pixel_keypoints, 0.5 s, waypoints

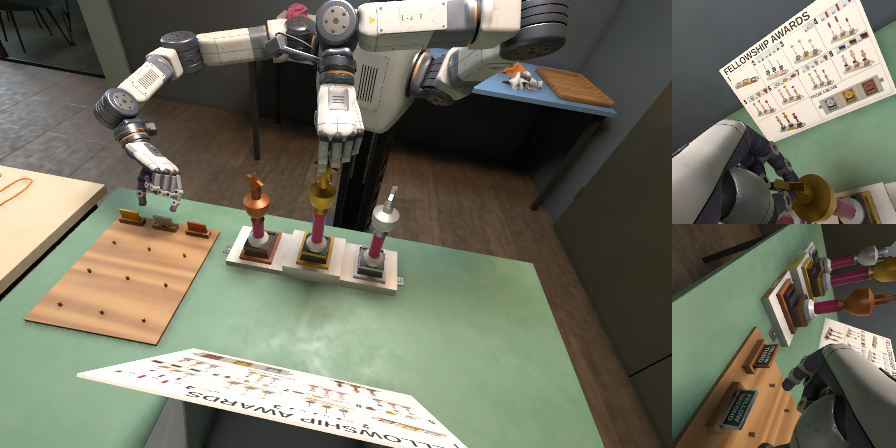R -420 -49 771, -18 97 16, 98 18 -2, 38, tips 15 10 124, 15 83 126, 6 44 74, -10 40 66, -21 39 59. L -21 -107 600, -11 71 70, -13 -70 70, 0, tips 10 -42 122, 21 -54 124, 6 -43 71, -10 -40 63, -21 -39 57. Base. Camera 1417, 12 -71 -69

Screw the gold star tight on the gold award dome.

R328392500310463500336471500t500500500i500500500m500500500r500500499l499500500 L496315498492408494483412501t514468481i502529483m500500495r500500495l501500496
